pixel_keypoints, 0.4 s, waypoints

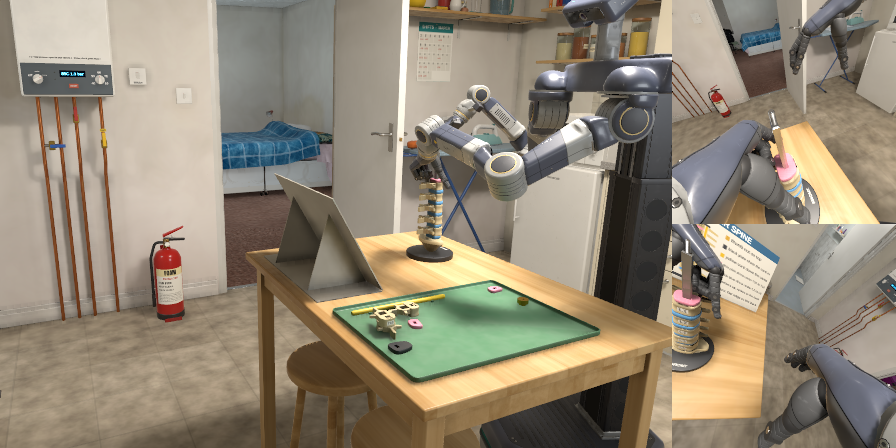R 377 -243 1939, -1 97 24, -100 0 -5, 96, tips 15 -12 123, 21 106 124, 4 106 125, -13 107 122, -28 104 102. L 314 -132 1736, 42 80 43, 42 24 -87, 69, tips 15 12 123, 16 -101 125, 6 -43 74, -10 -41 63, -21 -39 58. Base. Camera 1275, 1 -97 -25

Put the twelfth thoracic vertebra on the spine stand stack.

R608344500622396500589396500 L582376492602428497589423487t500484501i500511500m500500500r500501503l500500502 B500500500
